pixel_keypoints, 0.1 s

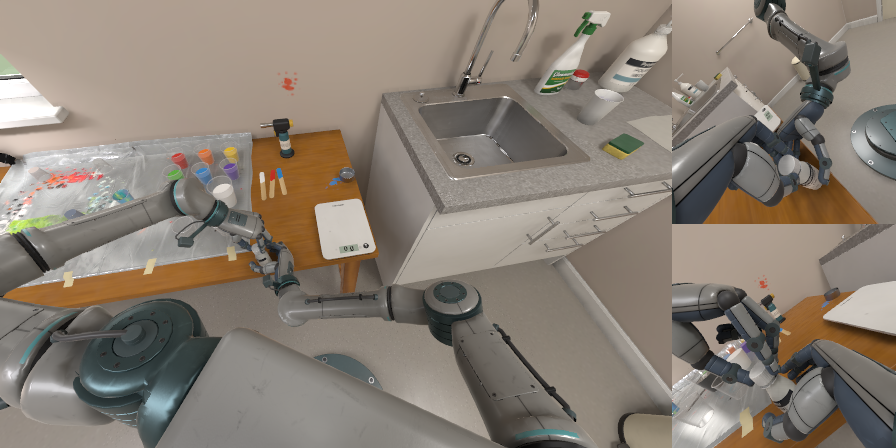R -220 89 720, -86 -14 49, 43 -71 56, 58, tips 15 10 122, 21 84 123, 4 84 123, -12 84 120, -28 86 105. L -220 64 674, 1 57 82, -100 1 0, 19, tips 16 -30 122, 23 -65 123, 6 -64 122, -8 -28 65, -16 -31 57. Camera 1454, 0 -56 -83

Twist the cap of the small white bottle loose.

R456556500t500500500i500500500m500501500r500500500l500500500 L406496500416533500424533500t502477490i497516496m500509497r500500498l501500501
